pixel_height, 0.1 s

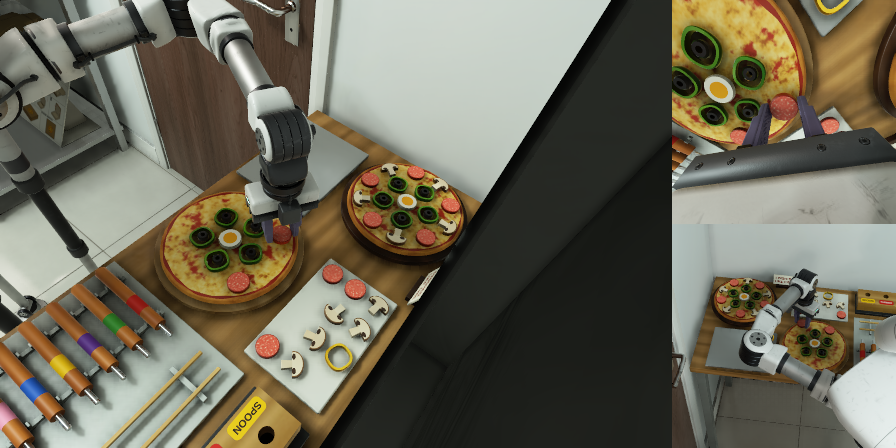R -32 607 445, -1 100 0, 92 1 40, 37. Base. Camera 674, 9 79 61, 99 -11 0

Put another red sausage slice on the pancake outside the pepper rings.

R280232064500500500499 B500500500
